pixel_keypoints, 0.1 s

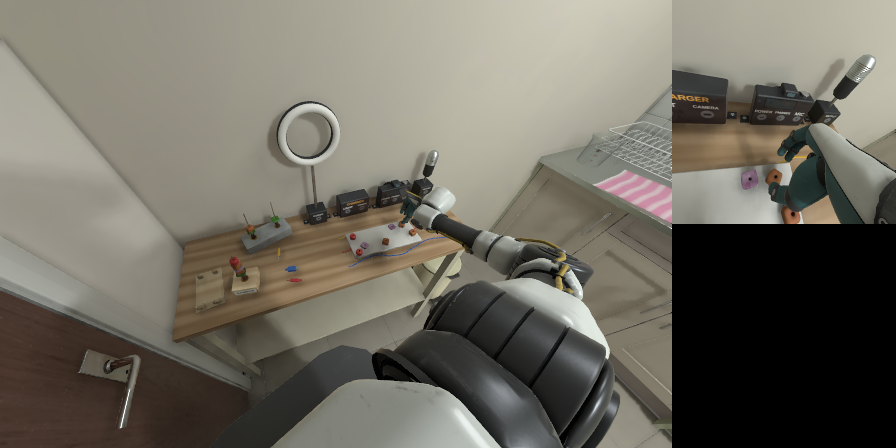R 268 -30 882, -24 60 76, 23 -72 65, 38, tips 15 20 124, 24 74 125, 6 73 125, -10 40 66, -22 39 60. Base. Head -36 47. Camera 697, 0 -67 -74

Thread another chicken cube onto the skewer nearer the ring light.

R582459508566499503567481512t500500500i500501500m500500500r500501499l500500500 B500500500
